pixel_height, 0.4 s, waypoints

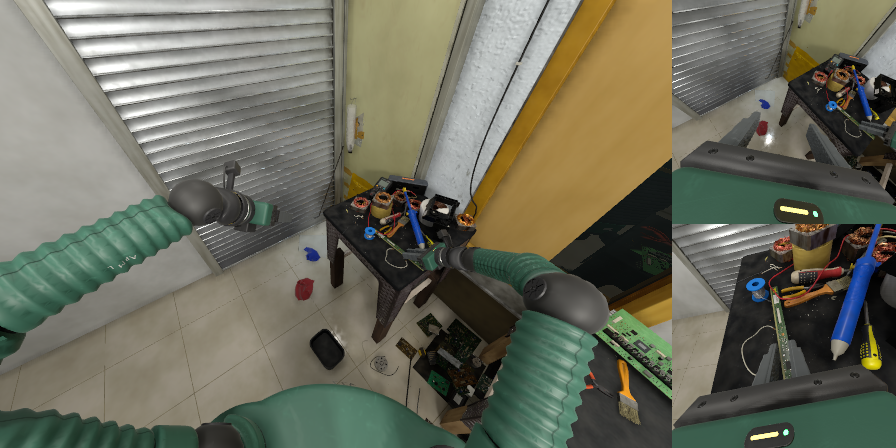R 285 718 531, -47 67 58, 78 0 63, 18. L -171 417 438, 17 73 66, 97 0 -25, 80. Base. Head 6 46. Camera 740, 0 72 70, 100 0 0

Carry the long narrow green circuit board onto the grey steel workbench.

R421261032500499500482 L272214323 B500500500
